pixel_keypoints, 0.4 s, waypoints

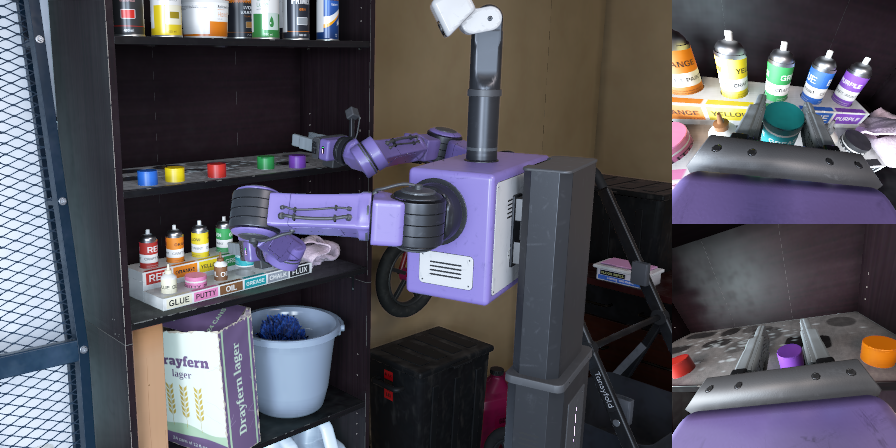R -76 -207 1836, -73 -26 63, 68 -16 72, 45. L -232 55 1866, -57 -3 82, 82 -12 56, 49. Base. Camera 1422, 0 -98 -22

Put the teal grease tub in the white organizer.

R504388500459373500478370500 L430536501417530499395534502
